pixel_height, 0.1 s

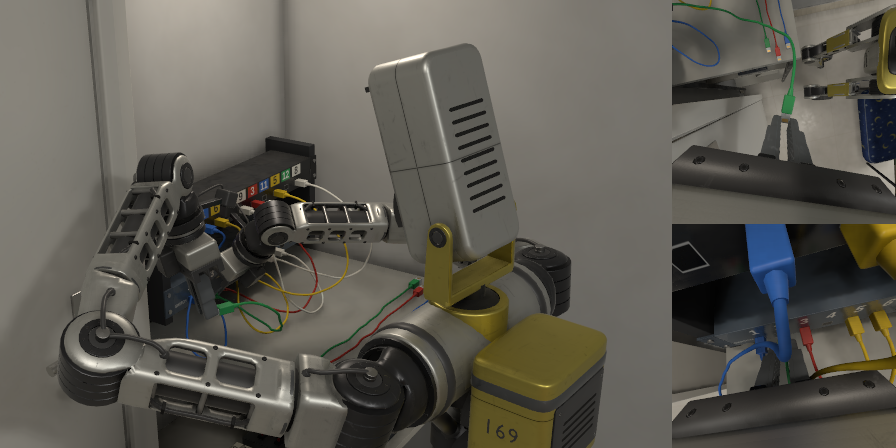R -216 742 1560, -56 76 34, 52 0 85, 13. L -181 605 1218, 20 97 13, 55 0 -84, 10. Base. Camera 832, 0 37 93, 100 0 0

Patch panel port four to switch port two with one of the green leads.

R210288090500500500487 L205305226500500500490 B500500500
